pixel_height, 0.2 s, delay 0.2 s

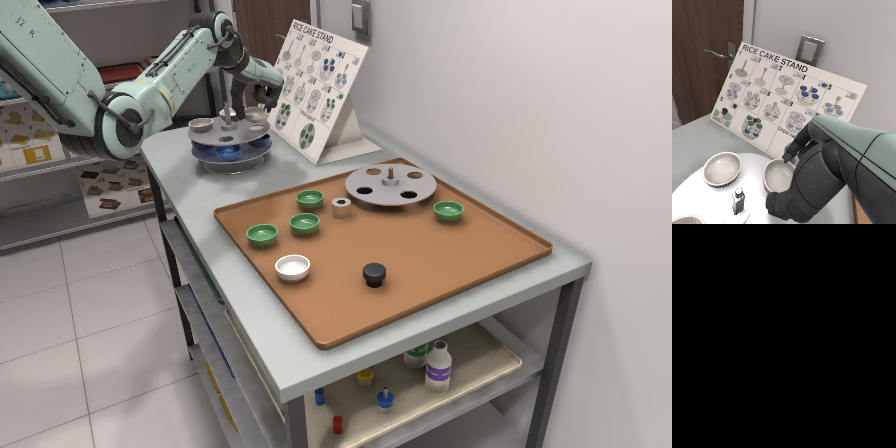R -204 423 1248, -19 94 28, 81 -1 59, 33, tips 19 20 148, 19 90 150, 8 54 76, -13 51 67. Base. Camera 562, -2 51 86, 100 3 0

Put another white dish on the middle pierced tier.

R255109133501500499485t501519497i502482497m500500500r500500500 B500500500
